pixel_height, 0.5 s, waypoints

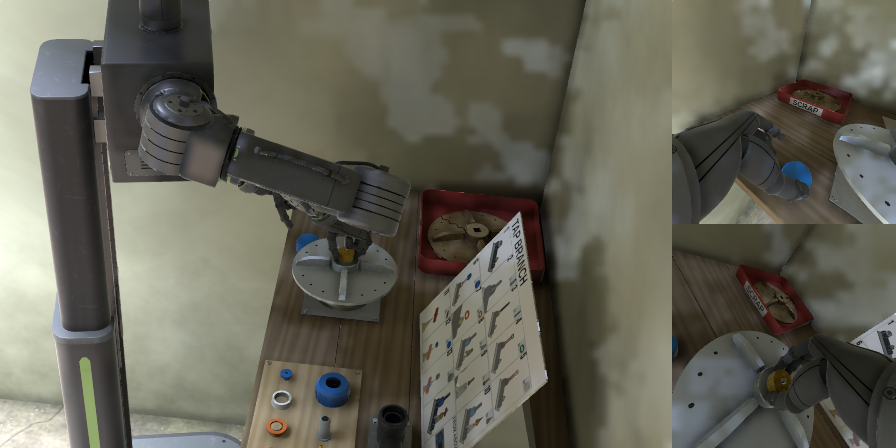R 90 1175 1509, 0 100 0, 95 0 30, 24, tips 12 19 104, 20 55 106, 6 57 105, -8 34 51, -17 33 46. L 2 1205 1663, 54 67 -51, -68 0 -73, 43, tips 13 -1 105, 13 -77 106, 5 -36 62, -9 -34 55, -18 -33 50. Base. Camera 1279, 3 59 81, 100 -6 0

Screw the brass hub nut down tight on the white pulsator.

R345252104500377501506t500496500i500503499m500503499r500500501l500500501 L301215074500500500501t501500500i500500500m500500500r500500499l500500500 B500500500
